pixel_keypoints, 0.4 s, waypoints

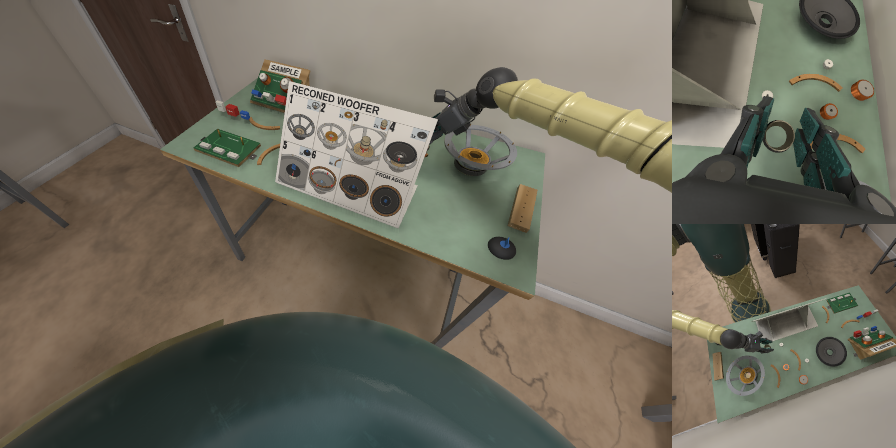R 262 -267 851, -48 21 85, 58 -65 49, 38. Base. Camera 654, 0 -60 -80

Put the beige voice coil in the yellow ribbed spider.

R643310436603348460614339449 B500500500
